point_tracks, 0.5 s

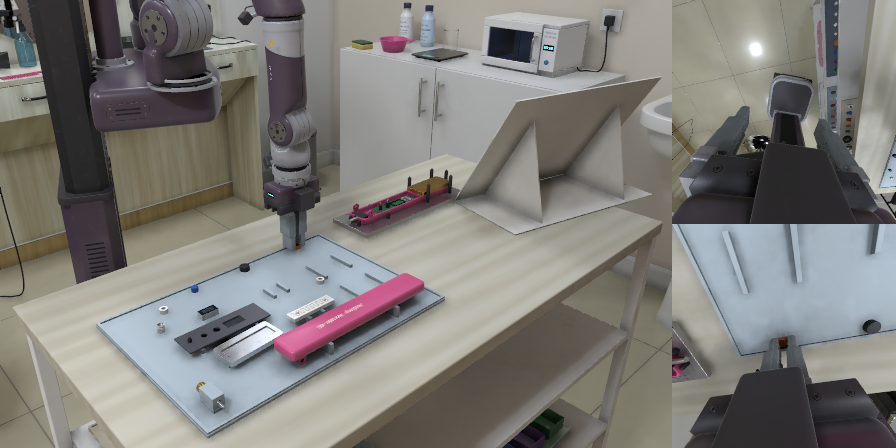R -80 31 1202, 0 90 44, -74 29 -60, 13. L -135 -377 1560, 0 90 43, 34 41 -85, 94. Base. Camera 572, 0 -90 -43
0: (291.0, 180.5, 1.149)
1: (299.5, 236.6, 1.212)
2: (286.1, 241.9, 1.192)
10: (278.3, 19.4, 1.508)
11: (286.5, 75.0, 1.511)
12: (274.2, 65.5, 1.608)
base: (0.000, 0.000, 0.000)

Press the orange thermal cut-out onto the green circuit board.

0: (290.7, 163.0, 1.135)
1: (296.9, 221.5, 1.194)
2: (288.6, 224.7, 1.182)
10: (278.4, 19.4, 1.507)
11: (286.6, 75.0, 1.511)
12: (274.3, 65.5, 1.608)
